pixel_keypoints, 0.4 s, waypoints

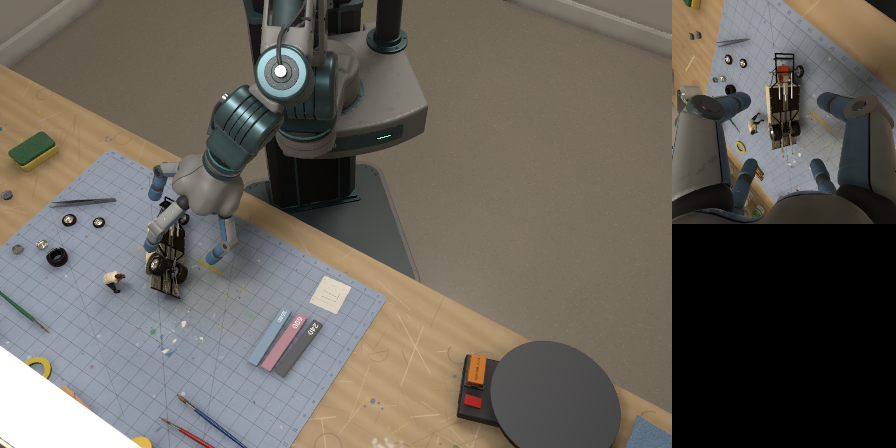R -245 1 1028, -49 53 69, 68 73 -8, 120, tips 0 -69 158, 69 0 157, 0 69 157, -69 0 157. Camera 1758, 0 -57 -82

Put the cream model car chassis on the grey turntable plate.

R372443519316457515373553516t500499500i500500500m500500500r500500500
